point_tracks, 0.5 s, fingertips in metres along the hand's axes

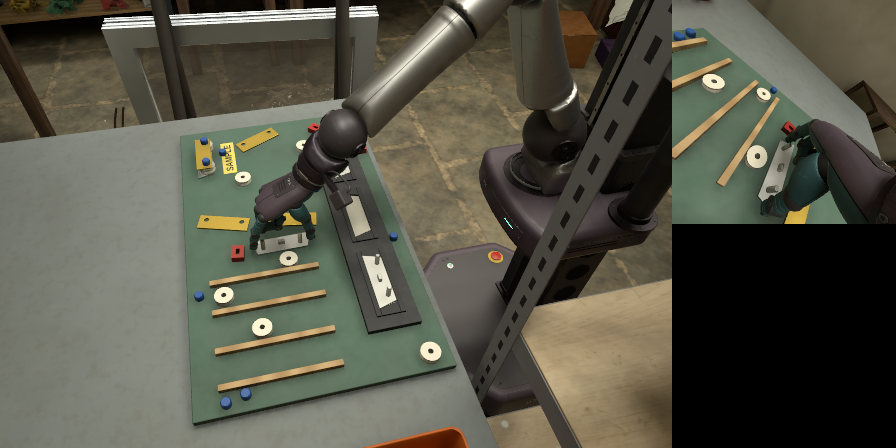R -98 28 912, -1 66 75, -97 17 -17, 61, tips 14 -5 124, 15 98 125, 6 43 74, -10 40 66, -22 39 59. Base. Camera 737, 1 -66 -75
0: (275.7, 191.1, 0.823)
1: (302.9, 234.3, 0.919)
2: (258.4, 242.4, 0.906)
3 thumb: (0.014, -0.005, 0.124)
4 index: (0.015, 0.098, 0.125)
5 middle: (0.006, 0.043, 0.074)
6 ring: (-0.010, 0.040, 0.066)
7 little: (-0.022, 0.039, 0.059)
base: (0.000, 0.000, 0.000)

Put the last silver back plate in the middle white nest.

0: (275.7, 191.2, 0.823)
1: (295.5, 235.7, 0.917)
2: (265.7, 241.1, 0.908)
3 thumb: (0.015, 0.006, 0.124)
4 index: (0.015, 0.088, 0.125)
